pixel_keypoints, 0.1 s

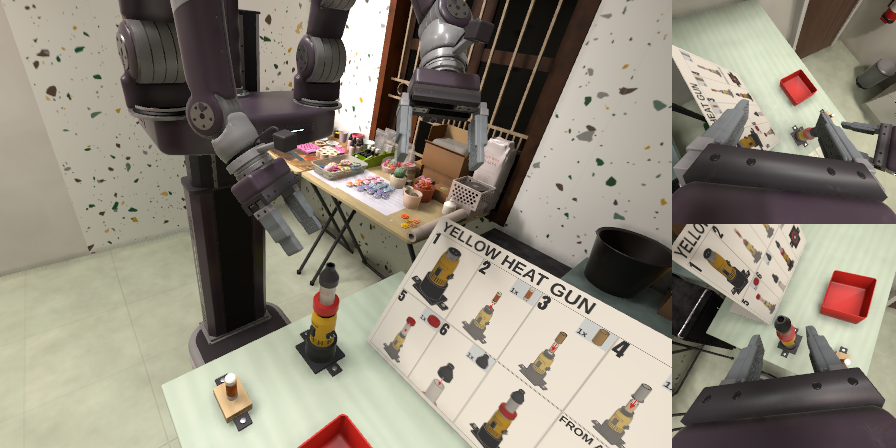R -54 19 534, 55 81 20, -37 45 -81, 60. L 147 -97 469, -11 96 -24, -99 -12 -1, 94. Base. Camera 1363, 10 -85 -52

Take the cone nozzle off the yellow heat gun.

R426432508 L605287500562389500641403500 B500500500
